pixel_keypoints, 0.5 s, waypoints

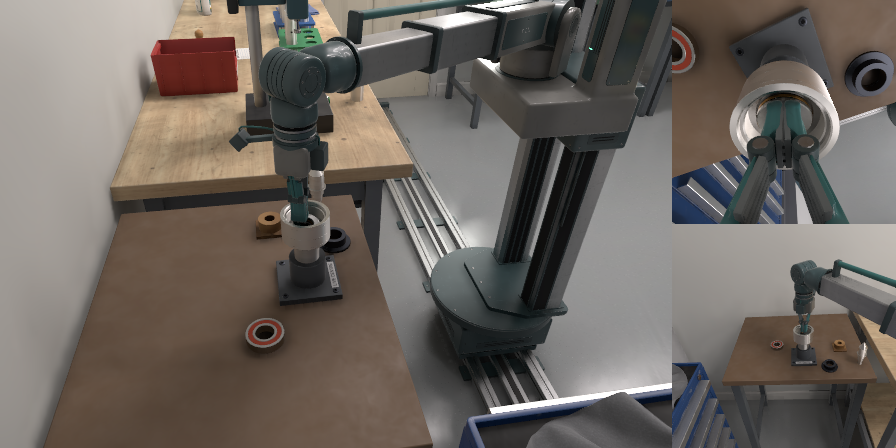R -60 -20 836, 0 81 59, 23 -57 79, 0. Camera 628, 0 -81 -59

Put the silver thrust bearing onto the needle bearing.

R457388505459490505463480505
